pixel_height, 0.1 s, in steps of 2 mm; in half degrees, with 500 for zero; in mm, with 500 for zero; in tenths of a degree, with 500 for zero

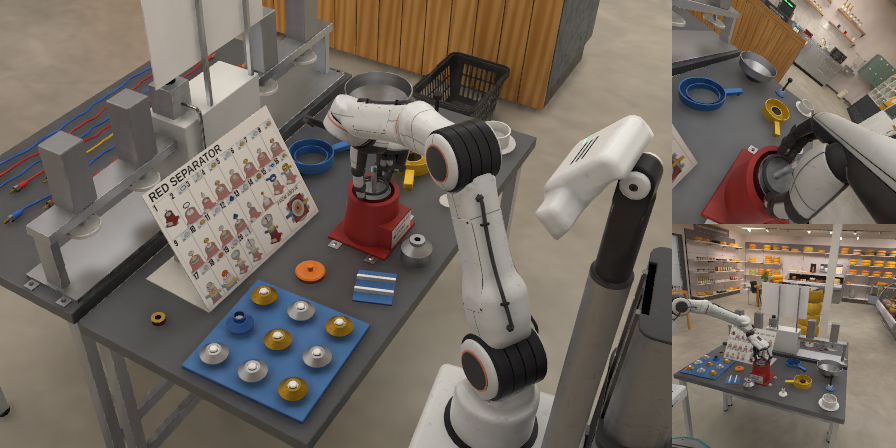R 86 1174 1529, 1 100 0, 57 -1 82, 68, tips 22 19 177, 34 108 178, 9 109 178, -14 60 80, -31 59 73. Base. Camera 2086, 0 65 76, 100 0 0

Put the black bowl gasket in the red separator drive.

R372181455500500500485t500504500i500498500m500498500r500500500l501499500 B500500500
